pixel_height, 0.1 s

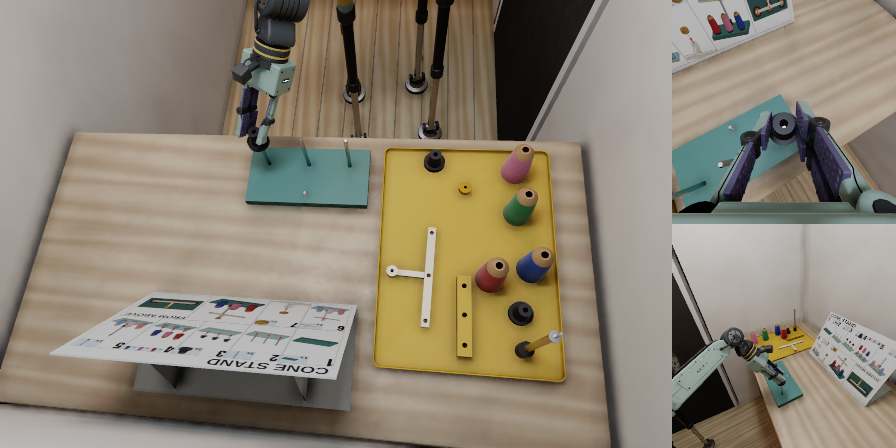R -243 784 501, -37 77 -53, -82 0 58, 27. Base. Camera 938, -10 93 36, 99 11 0

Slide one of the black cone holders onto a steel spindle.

R257138122500500500473 B500500500
